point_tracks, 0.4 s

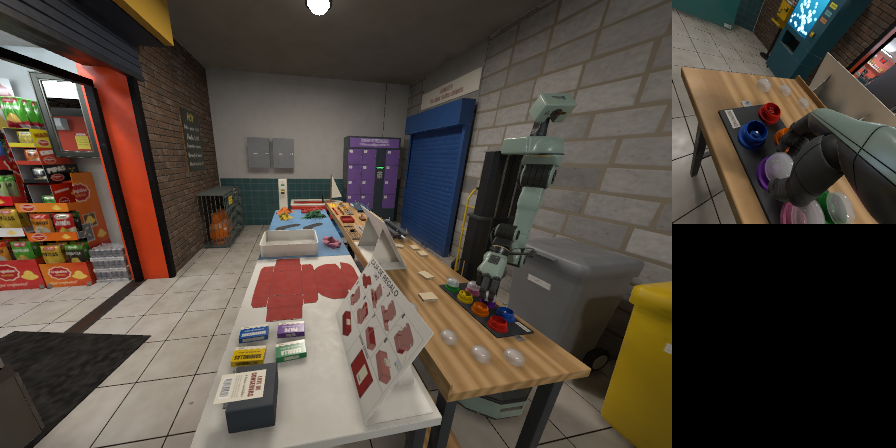R 617 281 898, -2 96 28, -77 17 -62, 41, tips 19 26 149, 31 86 150, 7 87 149, -13 51 68. Base. Camera 565, 2 -96 -28
0: (495.6, 266.1, 0.864)
1: (491.5, 290.5, 0.917)
2: (486.3, 296.0, 0.879)
3: (0.019, 0.026, 0.149)
4: (0.031, 0.086, 0.150)
5: (0.007, 0.087, 0.149)
6: (-0.013, 0.051, 0.068)
base: (0.000, 0.000, 0.000)

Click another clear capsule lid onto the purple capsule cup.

0: (494.8, 269.4, 0.868)
1: (490.1, 294.1, 0.916)
2: (486.2, 298.4, 0.888)
3: (0.022, 0.063, 0.136)
4: (0.029, 0.068, 0.145)
5: (0.007, 0.068, 0.143)
6: (-0.013, 0.052, 0.067)
